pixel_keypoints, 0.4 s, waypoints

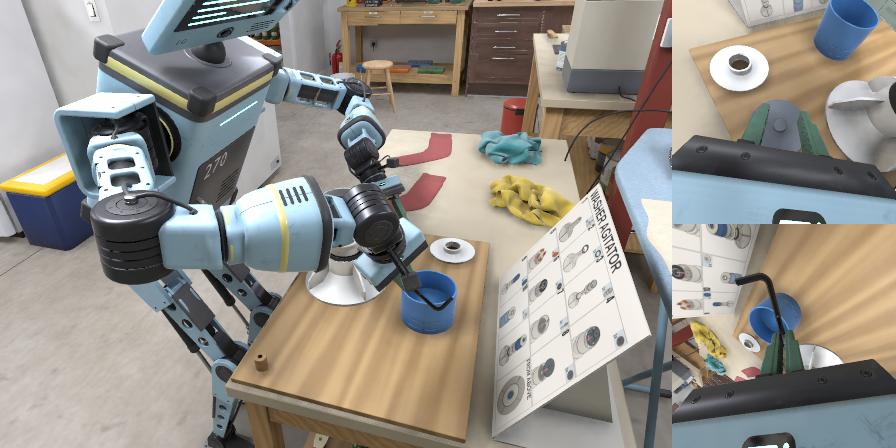R 125 102 823, 37 55 75, -74 67 -12, 6. L 153 3 1170, 41 88 -23, -86 30 -41, 41. Camera 1443, -5 -86 -51

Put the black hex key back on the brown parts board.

R580586512592660481580662488 L539439499550506499569495499
